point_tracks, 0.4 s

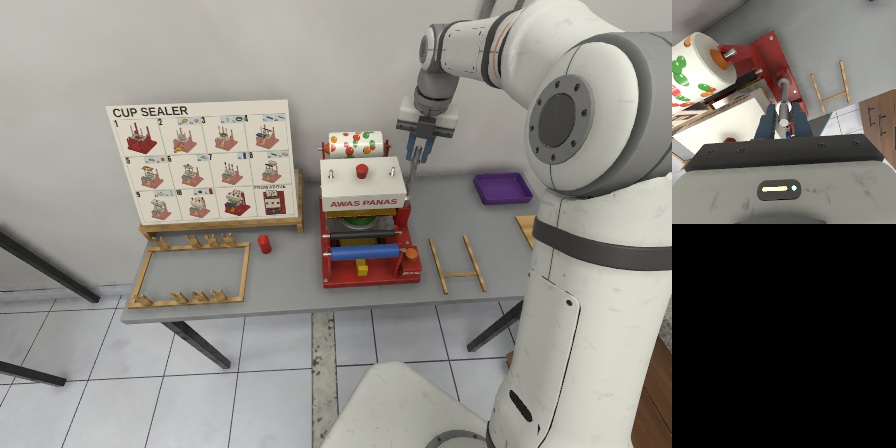R 180 -153 684, 0 60 80, 96 23 -17, 22. Base. Head 36 53. Camera 736, 0 -60 -80
0: (429.3, 105.2, 0.588)
1: (406.5, 152.3, 0.688)
2: (425.7, 155.9, 0.680)
base: (0.000, 0.000, 0.000)
head: (0.633, 0.933)

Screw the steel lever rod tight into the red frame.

0: (429.4, 105.6, 0.588)
1: (408.6, 157.7, 0.678)
2: (423.2, 150.9, 0.691)
